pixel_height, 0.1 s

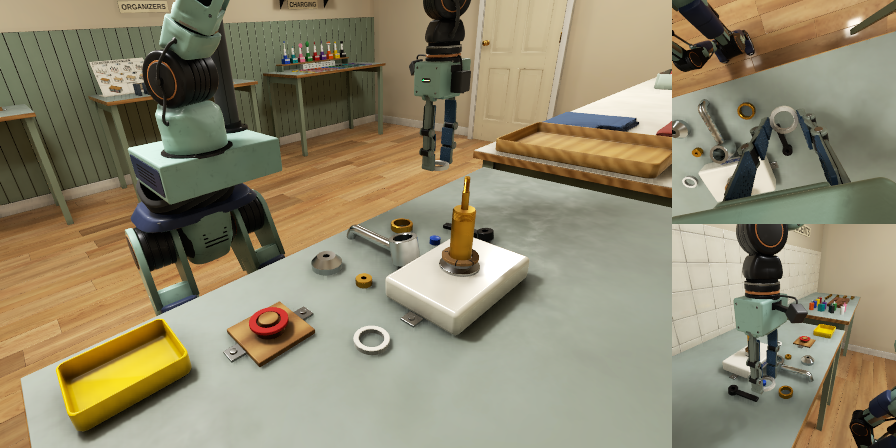R 194 242 779, 0 100 0, 76 0 65, 47. Base. Camera 374, -3 44 90, 100 6 0

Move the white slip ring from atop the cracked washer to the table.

R436179080500500499490
